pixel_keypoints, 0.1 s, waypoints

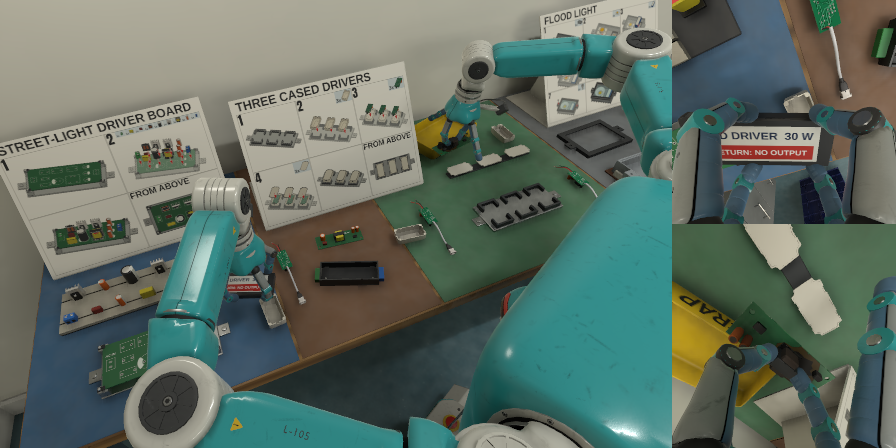R 302 -219 1047, -2 61 79, -85 41 -34, 20, tips 0 -17 124, 90 0 114, 0 16 124, -90 0 114. L -157 110 758, 5 68 73, 71 -54 45, 62, tips 0 37 122, 38 0 123, 0 -38 123, -39 0 123. Base. Camera 713, -5 -68 -73

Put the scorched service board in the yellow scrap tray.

R618288553610345546604350551t500507497i500500500m500492496r500500500 L400525500429570496400603504t500466484i453500473m498547473r547500474 B499500501
